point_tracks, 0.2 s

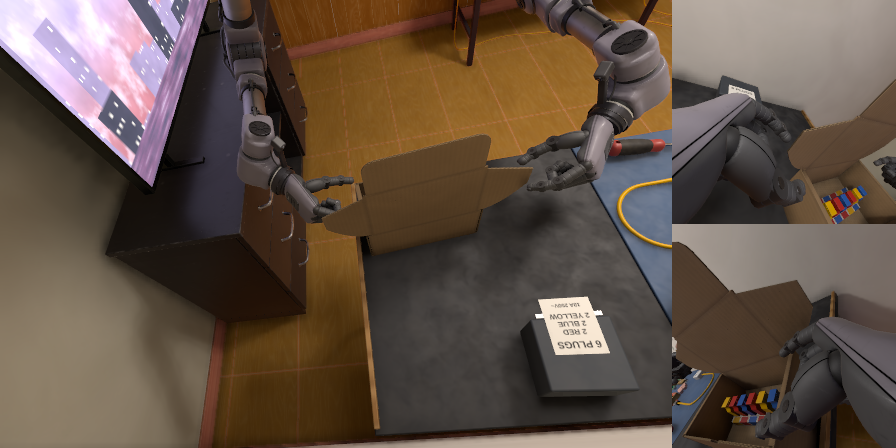R 31 -50 722, 98 -3 19, 12 88 -46, 55, tips 15 -1 125, 25 94 127, 5 44 74, -11 40 66, -27 38 59. L 352 -90 622, -79 33 52, -1 -86 52, 32, tips 15 -14 124, 23 -78 125, 5 -44 73, -11 -40 65, -27 -37 59. Base. Camera 700, -20 -51 -83
0: (292.2, 200.1, 0.700)
1: (347.3, 184.0, 0.740)
2: (352.2, 214.5, 0.705)
3: (0.015, -0.001, 0.125)
4: (0.025, 0.094, 0.127)
5: (0.005, 0.044, 0.074)
6: (-0.011, 0.040, 0.066)
7: (-0.027, 0.038, 0.059)
10: (610.2, 143.4, 0.560)
11: (525.9, 162.1, 0.636)
12: (534.6, 184.4, 0.609)
13: (0.015, -0.014, 0.124)
14: (0.023, -0.078, 0.125)
15: (0.005, -0.044, 0.073)
16: (-0.011, -0.040, 0.065)
17: (-0.027, -0.037, 0.059)
base: (0.000, 0.000, 0.000)

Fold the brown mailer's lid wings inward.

0: (292.4, 200.4, 0.700)
1: (347.4, 183.8, 0.741)
2: (352.5, 215.4, 0.705)
3: (0.015, -0.003, 0.125)
4: (0.025, 0.096, 0.126)
5: (0.005, 0.044, 0.075)
7: (-0.027, 0.038, 0.060)
10: (609.4, 148.5, 0.564)
11: (524.8, 162.8, 0.636)
12: (532.5, 185.1, 0.609)
14: (0.024, -0.079, 0.126)
15: (0.005, -0.044, 0.075)
16: (-0.011, -0.040, 0.066)
17: (-0.027, -0.037, 0.060)
